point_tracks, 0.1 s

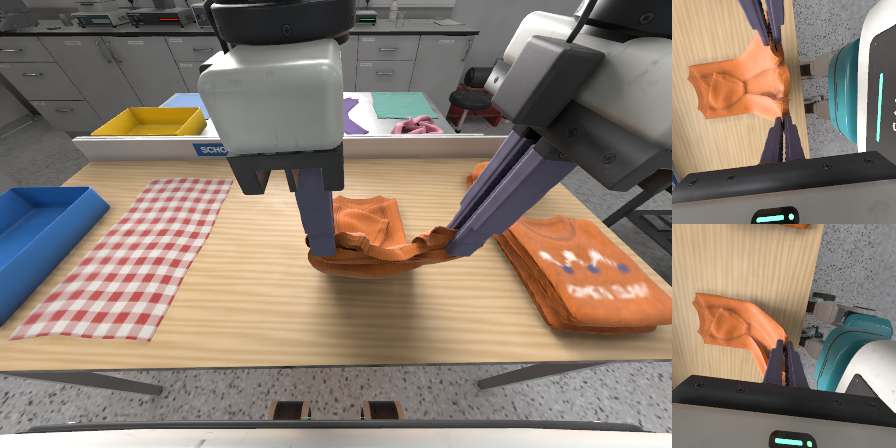R 129 16 233, -13 65 75, 0 75 -66, 5. L -13 16 233, 5 66 75, 1 75 -66, 5. Base. Head 0 49. Camera 427, 0 -66 -75
0: (560.5, 124.9, 0.143)
1: (454.7, 228.6, 0.241)
2: (463.6, 248.1, 0.224)
10: (303.8, 123.9, 0.143)
11: (321.8, 248.1, 0.225)
12: (322.5, 228.9, 0.241)
base: (0.000, 0.000, 0.000)
head: (-0.001, 0.851)

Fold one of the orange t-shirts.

0: (555.8, 124.9, 0.147)
1: (453.6, 227.6, 0.244)
2: (462.3, 246.3, 0.228)
10: (304.3, 124.1, 0.146)
11: (321.9, 246.4, 0.228)
12: (322.5, 227.8, 0.244)
head: (0.001, 0.851)
